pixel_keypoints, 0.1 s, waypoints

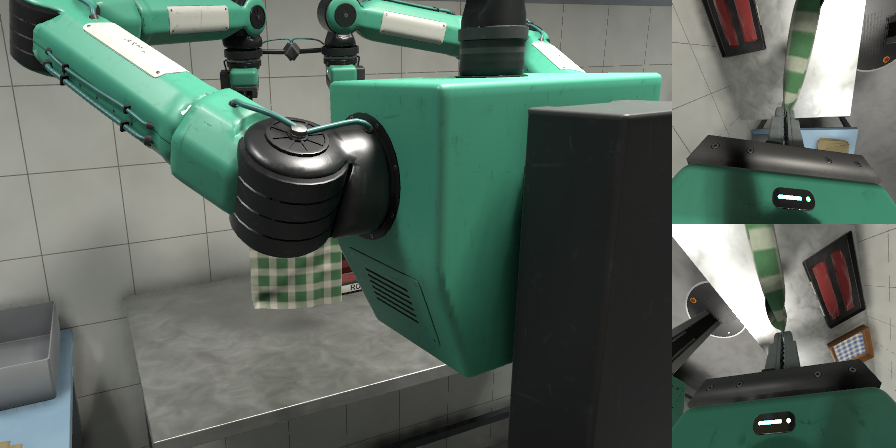R 11 -193 1117, 2 91 41, -10 -41 91, 2. L -169 -183 1103, 1 91 42, 10 42 -90, 3. Base. Camera 567, -3 -96 -27

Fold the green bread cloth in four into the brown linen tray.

R504260503506355501503350506 L408263493412362490412356495 B500501500
